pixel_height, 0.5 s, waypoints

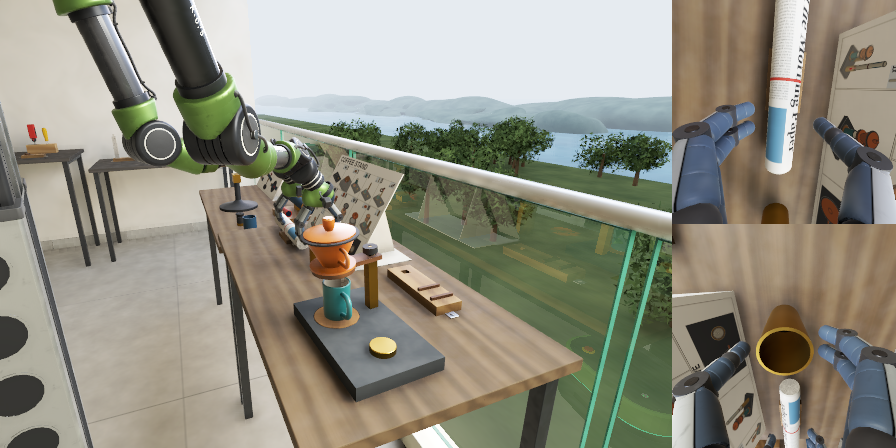R -51 369 1022, 0 100 1, -91 0 -42, 75, tips 0 -47 145, 12 46 147, -12 46 147. L -142 379 1231, -10 96 26, 92 0 38, 65, tips 0 42 145, 12 -40 146, -12 -40 146. Base. Camera 471, 0 31 95, 100 1 0

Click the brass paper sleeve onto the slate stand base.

R319238091500500500498t500502500i500498500m500498500 L293216092500500500499t500499500i500500500m500500500 B499500500
